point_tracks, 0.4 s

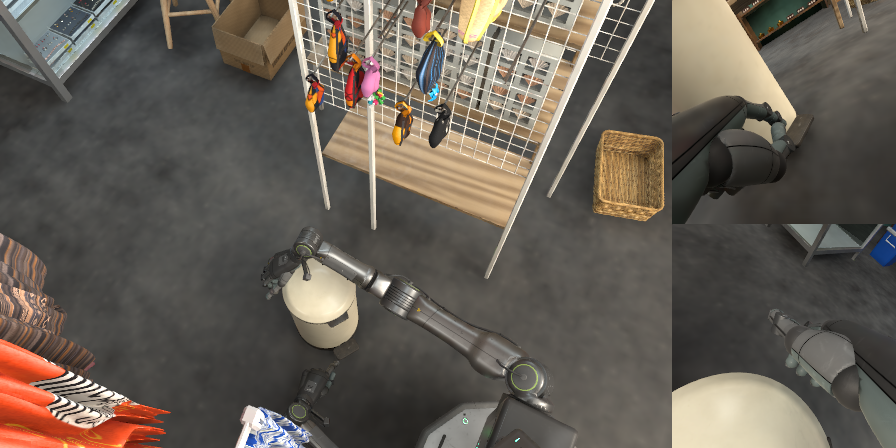R -154 204 1930, 19 55 81, -98 12 15, 0, tips 77 114 95, 27 96 125, 6 100 132, -16 93 126, -38 82 109. L -32 567 2067, 24 23 94, -27 95 -16, 0, tips 39 -93 113, 34 -130 144, 6 -48 76, -11 -45 70, -26 -45 65. Camera 2194, -7 -45 -89
0: (279.4, 266.4, 1.833)
1: (291.8, 283.7, 1.929)
2: (286.0, 284.3, 1.932)
3: (0.077, 0.114, 0.095)
4: (0.027, 0.096, 0.125)
5: (0.006, 0.100, 0.132)
6: (-0.016, 0.093, 0.126)
7: (-0.038, 0.082, 0.109)
10: (316.7, 382.6, 1.954)
11: (325.2, 384.3, 2.065)
12: (326.7, 378.7, 2.069)
13: (0.039, -0.093, 0.113)
14: (0.034, -0.130, 0.144)
15: (0.006, -0.048, 0.076)
16: (-0.011, -0.045, 0.070)
17: (-0.026, -0.045, 0.065)

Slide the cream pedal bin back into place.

0: (274.8, 270.4, 1.836)
1: (289.0, 284.6, 1.936)
2: (283.3, 285.1, 1.941)
6: (-0.016, 0.094, 0.126)
10: (316.8, 382.6, 1.954)
11: (325.2, 384.3, 2.066)
12: (326.7, 378.7, 2.069)
14: (0.034, -0.130, 0.145)
15: (0.006, -0.048, 0.077)
